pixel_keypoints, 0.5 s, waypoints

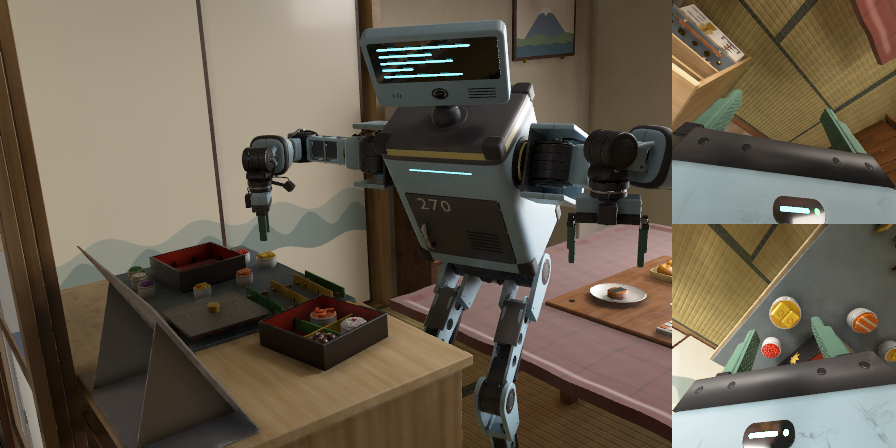R -201 23 1887, 6 96 27, 3 27 -96, 73. L 513 65 1269, 6 96 26, 92 4 -38, 110. Base. Camera 613, -6 -96 -26

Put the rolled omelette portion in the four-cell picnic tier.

R426486509 L769458500 B500500500
